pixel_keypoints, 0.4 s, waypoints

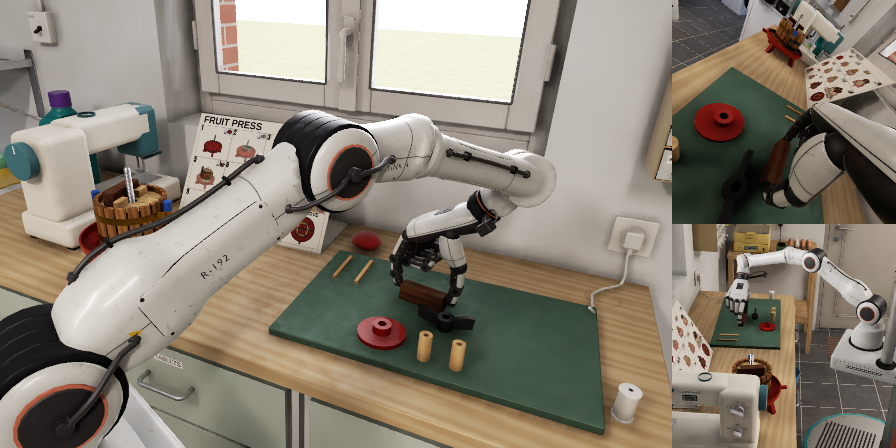R 173 124 997, -5 90 44, -83 -28 48, 61, tips 21 9 177, 21 120 178, 9 62 105, -14 57 94, -30 56 85. Base. Camera 582, 3 -91 -42

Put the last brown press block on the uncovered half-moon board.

R595500494602591498573575490t501523499i501477498m500500492r500500494l501501494
